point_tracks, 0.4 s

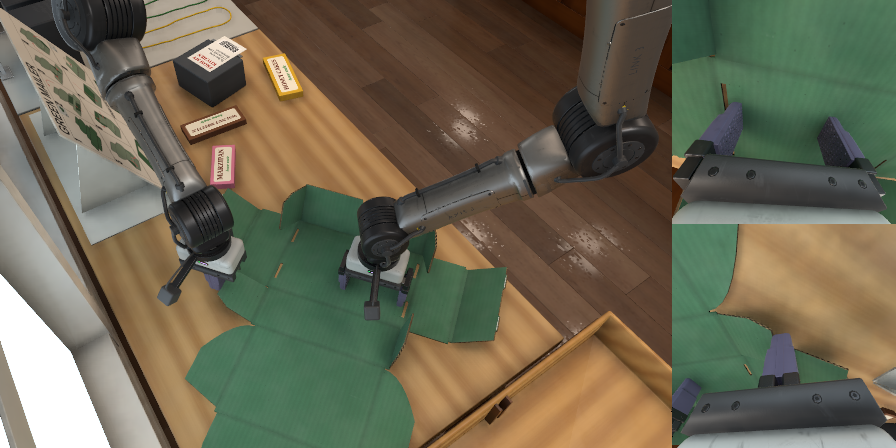R -202 91 942, -2 59 81, -95 -28 17, 0. L 67 110 971, -2 60 80, -95 -27 18, 93. Base. Camera 858, 2 -60 -80
0: (206.4, 236.2, 0.846)
1: (223.1, 277.8, 0.941)
2: (212.6, 274.4, 0.944)
10: (378.6, 246.9, 0.875)
11: (342.6, 275.8, 0.981)
12: (403.9, 294.2, 0.961)
base: (0.000, 0.000, 0.000)

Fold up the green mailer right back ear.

0: (223.9, 229.3, 0.814)
1: (243.5, 273.5, 0.908)
2: (231.5, 272.3, 0.910)
10: (378.9, 249.8, 0.882)
11: (343.0, 278.3, 0.988)
12: (404.0, 296.7, 0.969)
